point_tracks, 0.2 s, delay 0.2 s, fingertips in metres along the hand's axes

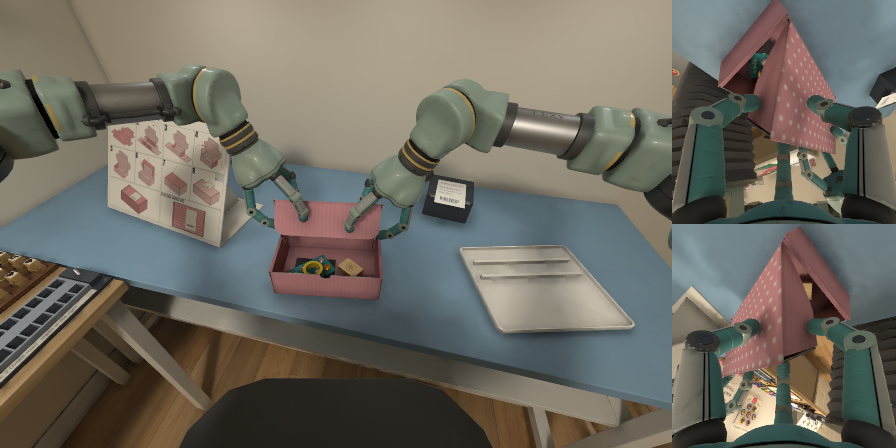R 57 -4 540, -44 61 66, 13 77 -63, 61, tips 0 -39 147, 34 19 147, -34 18 147. L -89 -24 551, 44 72 53, 24 -67 71, 61, tips 0 38 147, 34 -19 147, -34 -20 147. Base. Head 0 41. Camera 518, 0 -75 -66
0: (400.8, 176.3, 0.461)
1: (360.2, 205.8, 0.566)
2: (368.5, 237.8, 0.514)
3 thumb: (0.000, -0.039, 0.147)
4 index: (0.034, 0.019, 0.147)
5 middle: (-0.034, 0.018, 0.147)
10: (254.0, 159.8, 0.486)
11: (296.8, 198.7, 0.579)
12: (282.2, 224.9, 0.522)
13 thumb: (0.000, 0.038, 0.147)
14 index: (0.034, -0.019, 0.147)
15 middle: (-0.034, -0.020, 0.147)
base: (0.000, 0.000, 0.000)
head: (-0.001, 0.722)

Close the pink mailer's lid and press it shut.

0: (401.3, 186.5, 0.452)
1: (359.9, 210.2, 0.560)
2: (367.7, 244.5, 0.515)
3 thumb: (0.000, -0.038, 0.147)
4 index: (0.033, 0.019, 0.146)
5 middle: (-0.033, 0.019, 0.147)
10: (248.3, 181.4, 0.465)
11: (295.3, 207.7, 0.567)
12: (282.0, 240.7, 0.523)
14 index: (0.033, -0.020, 0.147)
15 middle: (-0.033, -0.019, 0.147)
head: (-0.003, 0.723)
